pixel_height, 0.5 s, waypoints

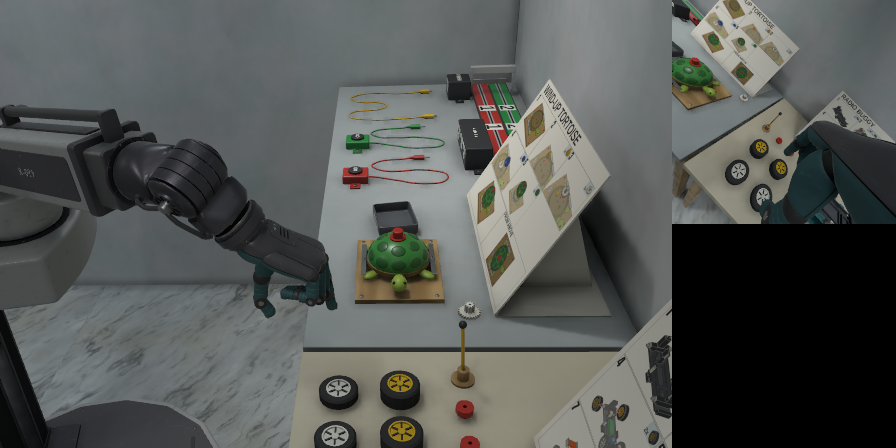R -73 545 710, -1 100 -1, 100 1 10, 39, tips 15 9 122, 15 89 122, 7 36 87, -9 32 79, -18 32 71. Base. Camera 744, -2 51 86, 100 5 0

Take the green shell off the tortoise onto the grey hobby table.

R346256195500507500481t500510500i500482501m500501501r500500499l501500500 B500500500
